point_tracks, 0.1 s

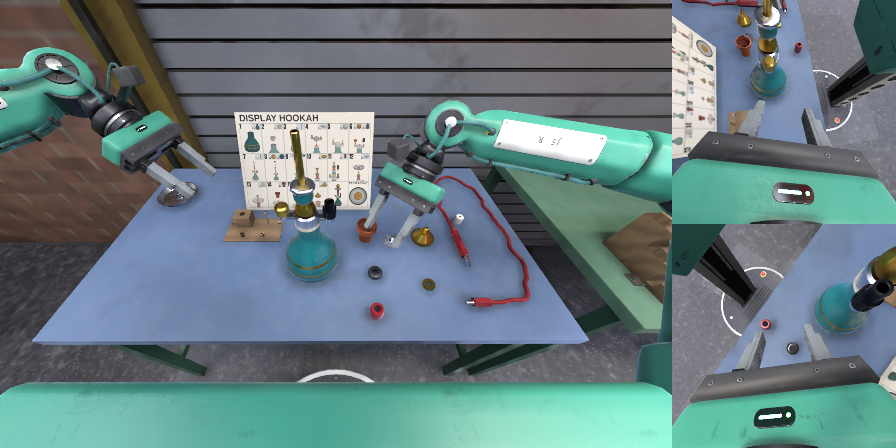R 94 15 443, -42 85 33, -70 -53 47, 58. L -260 -83 423, 68 61 40, -26 72 -64, 56. Base. Head 0 48. Camera 543, 0 -67 -75
0: (415.1, 175.0, 0.404)
1: (398.9, 241.8, 0.425)
2: (367.4, 220.2, 0.462)
10: (130.5, 129.9, 0.375)
11: (183.2, 191.9, 0.399)
12: (209.7, 168.0, 0.448)
base: (0.000, 0.000, 0.000)
head: (0.000, 0.838)

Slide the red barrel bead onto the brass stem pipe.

0: (418.1, 204.3, 0.416)
1: (402.6, 267.9, 0.437)
2: (371.5, 244.9, 0.474)
10: (130.6, 130.1, 0.375)
11: (183.2, 192.1, 0.399)
12: (209.7, 168.2, 0.448)
base: (0.000, 0.000, -0.001)
